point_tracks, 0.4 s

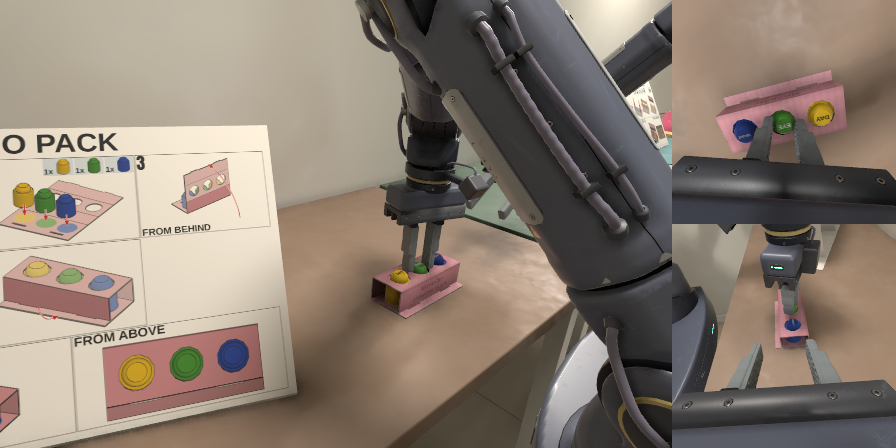R 255 -31 742, -65 67 -35, -67 -30 67, 50. L 126 56 679, -5 93 37, -92 11 -38, 24. Base. Camera 356, 4 -93 -38
0: (523.1, 160.2, 0.784)
1: (506.3, 210.4, 0.719)
2: (468.7, 198.9, 0.766)
10: (426.9, 184.8, 0.634)
11: (404.8, 261.8, 0.671)
12: (429.4, 257.7, 0.688)
base: (0.000, 0.000, 0.000)

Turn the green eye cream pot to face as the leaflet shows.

0: (523.1, 160.1, 0.784)
1: (506.4, 210.4, 0.719)
2: (468.7, 198.9, 0.766)
10: (426.7, 184.8, 0.634)
11: (400.2, 262.5, 0.668)
12: (433.4, 257.3, 0.690)
